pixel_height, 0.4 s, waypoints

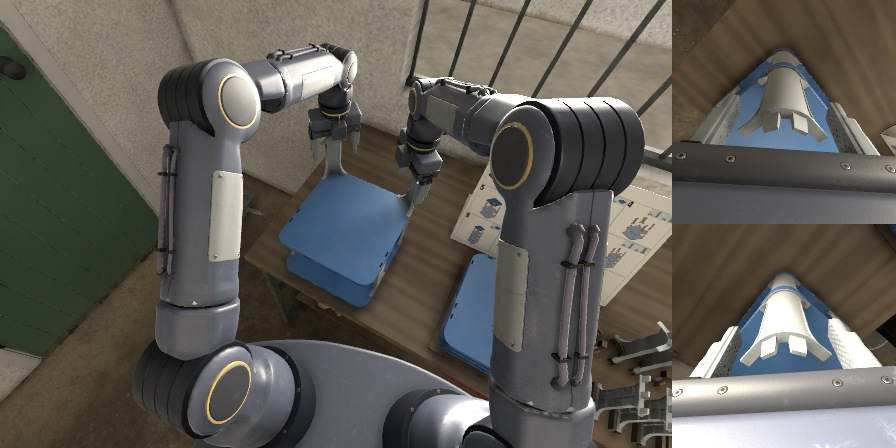R 172 580 488, 1 100 0, 26 0 -96, 88. L -3 579 589, 0 100 1, 97 0 26, 88. Base. Camera 834, 0 84 54, 100 0 0

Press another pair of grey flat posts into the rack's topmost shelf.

R411176274500500501500 L334144275499501500500 B500500501
